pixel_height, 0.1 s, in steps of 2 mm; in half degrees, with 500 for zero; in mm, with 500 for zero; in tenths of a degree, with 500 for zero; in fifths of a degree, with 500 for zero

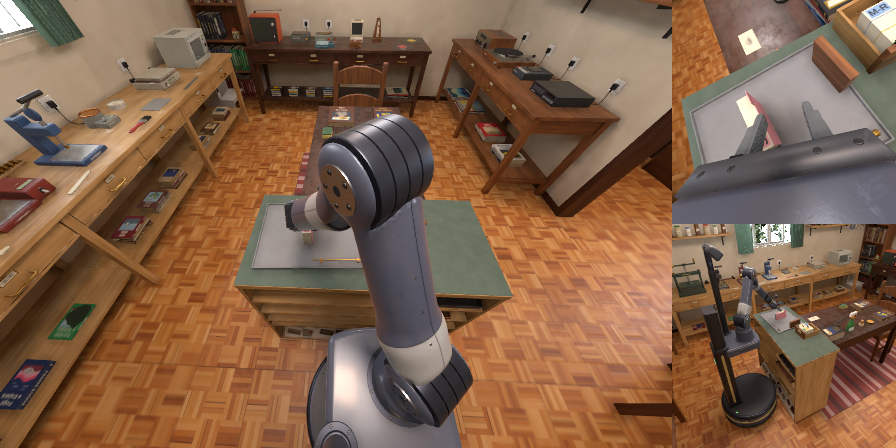R -46 583 502, 19 74 64, 97 -3 -25, 52. Base. Head 1 51. Camera 1598, 0 78 62, 100 0 0

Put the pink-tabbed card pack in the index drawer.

R309219501502479503500 B500500500 E500499
